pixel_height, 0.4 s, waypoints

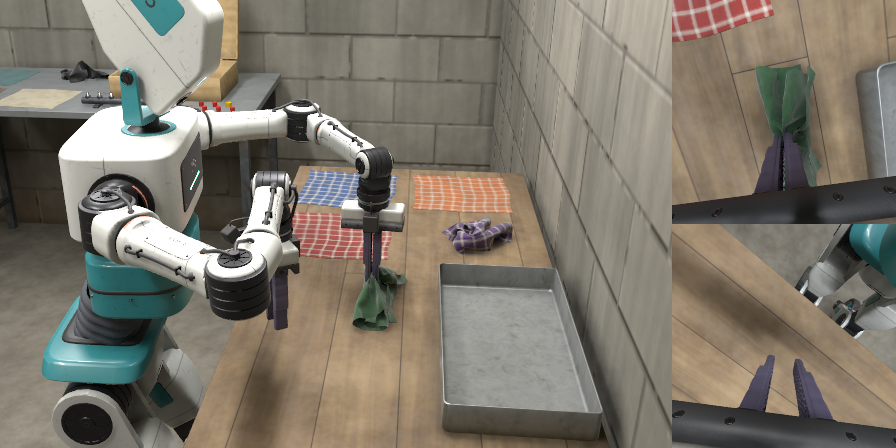R -110 773 1298, 1 100 0, -41 0 91, 30. L 78 814 1542, 0 100 0, 99 0 -17, 3. Base. Camera 876, 0 41 91, 100 0 0

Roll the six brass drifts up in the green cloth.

R276316102 L367273065500500500502 B500500500
